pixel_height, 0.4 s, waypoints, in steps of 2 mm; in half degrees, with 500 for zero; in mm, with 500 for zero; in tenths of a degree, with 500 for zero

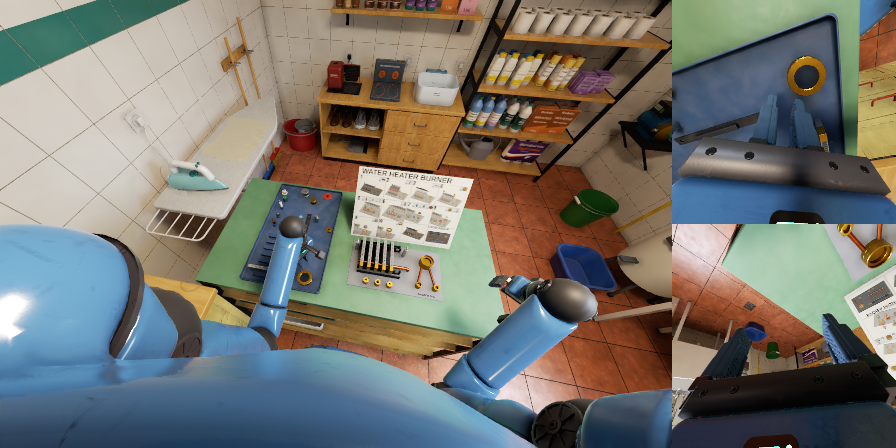R 481 611 185, 30 90 31, -70 -1 71, 94. L -124 767 362, 1 100 0, -63 1 -78, 20. Base. Camera 1718, 0 82 57, 100 0 0

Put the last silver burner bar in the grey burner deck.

L260264473499445501500 B500500500
